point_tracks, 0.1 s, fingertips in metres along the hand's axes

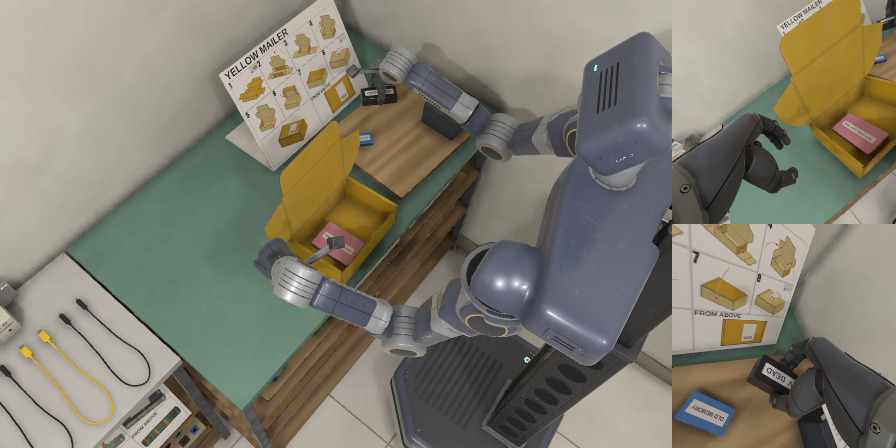R 116 -353 1557, 0 53 85, -10 -84 53, 36, tips 15 20 124, 24 71 125, 6 72 125, -10 42 57, -22 41 51. L -98 90 1213, 13 37 92, 62 69 -37, 36, tips 15 -21 124, 23 -72 125, 6 -72 125, -10 -40 66, -22 -40 59. Base. Camera 2039, 0 -53 -85
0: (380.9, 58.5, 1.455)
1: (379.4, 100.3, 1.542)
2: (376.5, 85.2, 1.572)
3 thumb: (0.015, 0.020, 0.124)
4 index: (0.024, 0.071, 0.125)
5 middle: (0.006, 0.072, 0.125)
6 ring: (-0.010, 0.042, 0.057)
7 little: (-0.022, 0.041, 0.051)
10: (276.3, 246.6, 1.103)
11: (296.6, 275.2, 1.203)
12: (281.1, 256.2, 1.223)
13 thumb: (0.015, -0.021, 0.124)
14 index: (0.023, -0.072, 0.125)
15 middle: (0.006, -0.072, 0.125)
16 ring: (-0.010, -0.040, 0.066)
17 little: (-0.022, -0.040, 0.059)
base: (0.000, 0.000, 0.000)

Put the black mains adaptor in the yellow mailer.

0: (383.7, 65.3, 1.433)
1: (383.3, 104.9, 1.525)
2: (377.7, 94.1, 1.545)
3 thumb: (0.018, 0.051, 0.115)
4 index: (0.022, 0.055, 0.121)
5 middle: (0.006, 0.057, 0.120)
6 ring: (-0.011, 0.042, 0.056)
7 little: (-0.022, 0.042, 0.051)
10: (276.5, 246.7, 1.103)
11: (296.7, 275.3, 1.203)
12: (281.1, 256.3, 1.223)
13 thumb: (0.015, -0.022, 0.124)
14 index: (0.023, -0.071, 0.125)
